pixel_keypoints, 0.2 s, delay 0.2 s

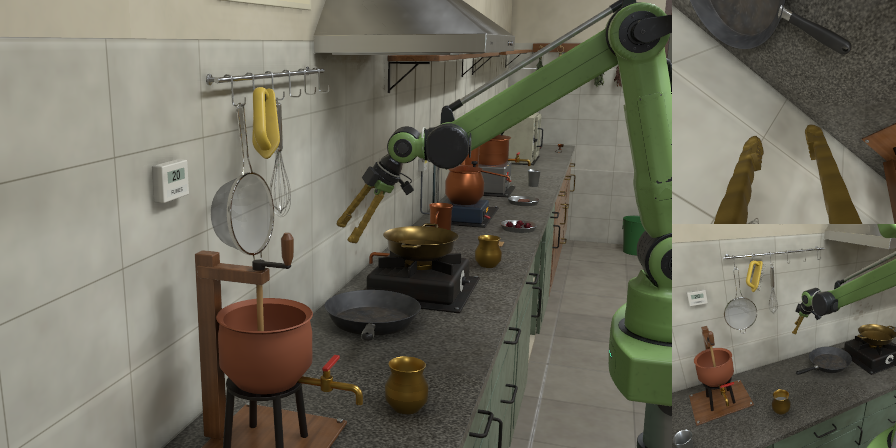R 31 13 1820, -51 78 36, 41 59 -69, 50. Camera 787, 0 -97 -24

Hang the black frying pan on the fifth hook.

R538480547512534535533552543
